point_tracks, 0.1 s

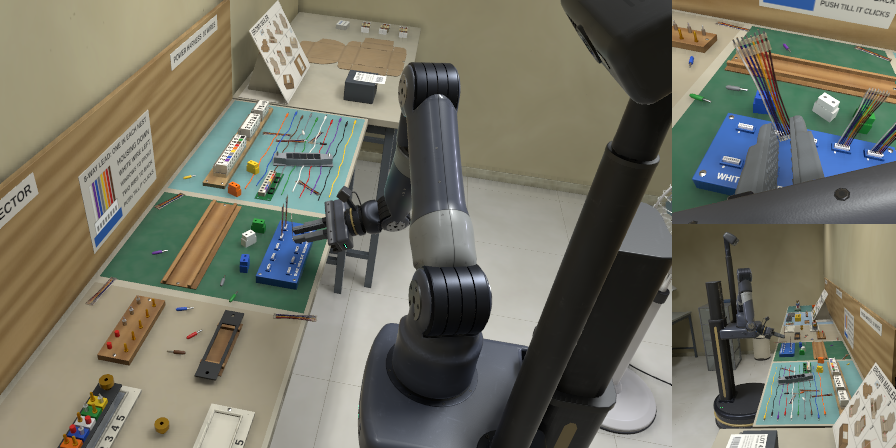R -85 24 1363, -95 22 22, -8 -85 52, 13. Base. Camera 922, 8 -81 -59
0: (347.9, 221.8, 1.337)
1: (298.1, 239.8, 1.354)
2: (297.4, 227.3, 1.372)
base: (0.000, 0.000, 0.000)

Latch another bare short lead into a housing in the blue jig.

0: (344.5, 226.9, 1.361)
1: (294.5, 236.5, 1.386)
2: (296.0, 230.6, 1.401)
